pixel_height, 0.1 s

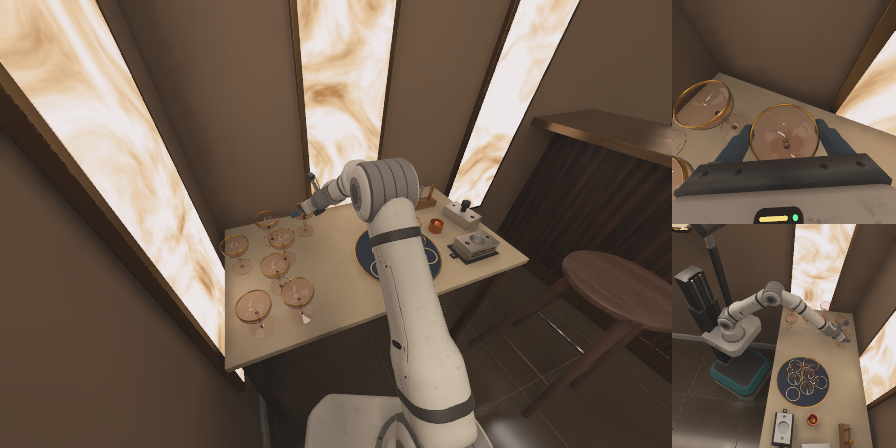R -133 549 749, -58 66 48, 64 1 77, 89. Base. Head 3 40. Camera 662, 0 64 77, 100 0 0

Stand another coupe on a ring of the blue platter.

R302205128500500500494 B500500500
